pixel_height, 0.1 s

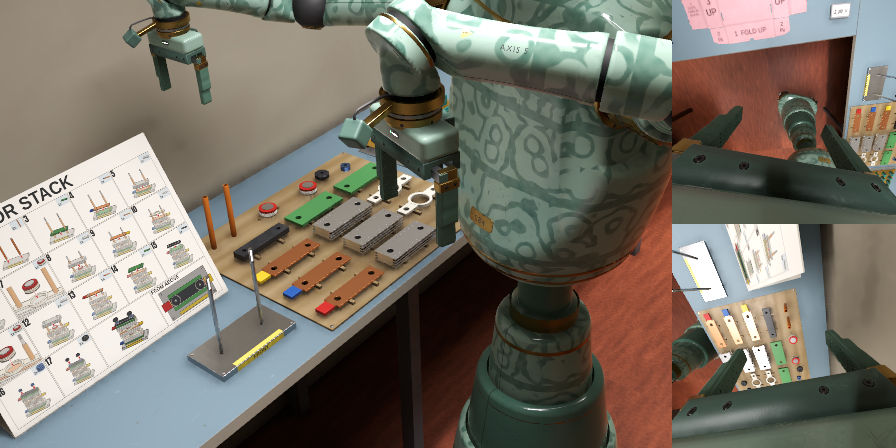R -348 687 1587, 1 100 1, -76 0 65, 110. L 50 541 860, 0 100 0, -48 0 88, 110. Base. Camera 1068, -4 54 84, 100 8 0

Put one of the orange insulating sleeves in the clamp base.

R186099359500500500483 L415210527 B500500500
